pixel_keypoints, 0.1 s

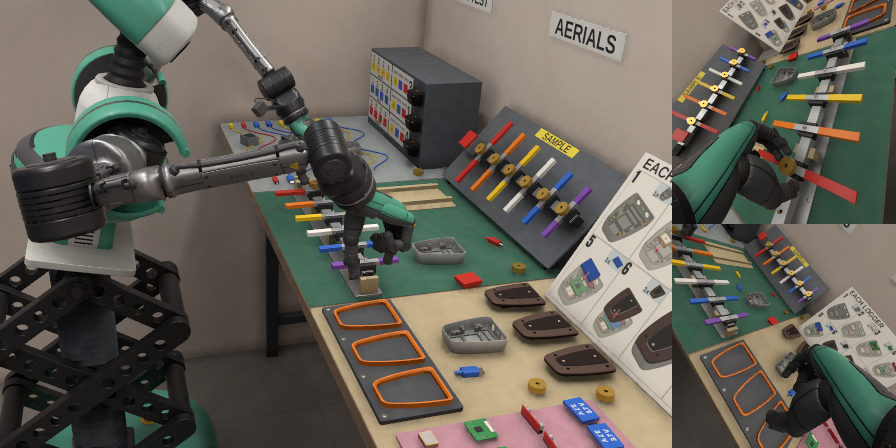R 51 55 1063, -3 90 43, 75 -26 61, 32, tips 15 14 125, 15 79 125, 7 44 74, -10 40 66, -21 39 59. L -46 -92 1603, -4 90 43, -90 -22 37, 33, tips 15 -23 124, 24 -71 125, 6 -71 125, -10 -40 66, -21 -39 60. Base. Camera 670, 4 -91 -42

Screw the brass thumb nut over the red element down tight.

R540439500522563501547548499t500501500i500500500m500500499r500500500l500500499 L480356499465433495492437503t500499500i500499500m500501500r500500500l500500499 B500500500
